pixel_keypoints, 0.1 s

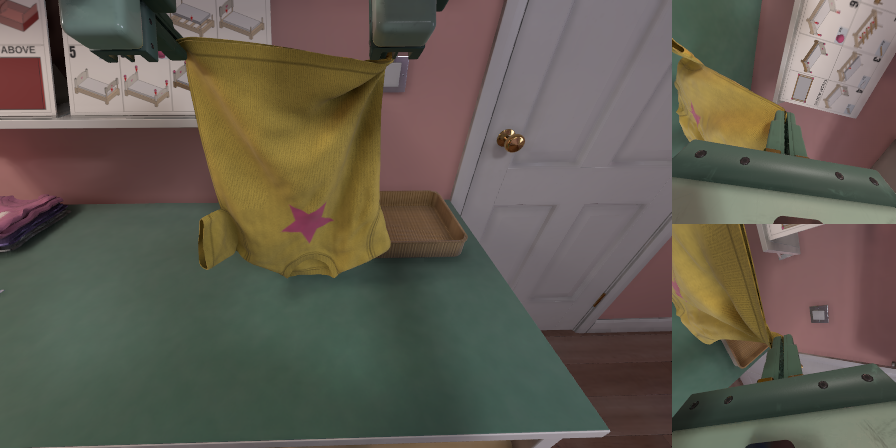R 51 -215 332, -3 -7 100, -2 -100 -7, 3. L -190 -209 324, -3 -7 100, -3 -100 -7, 3. Base. Head 0 36. Camera 478, 0 -81 -58

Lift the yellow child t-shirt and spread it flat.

R570117501542242500542219501 L248116500337220500338244499 B500500500 E500501
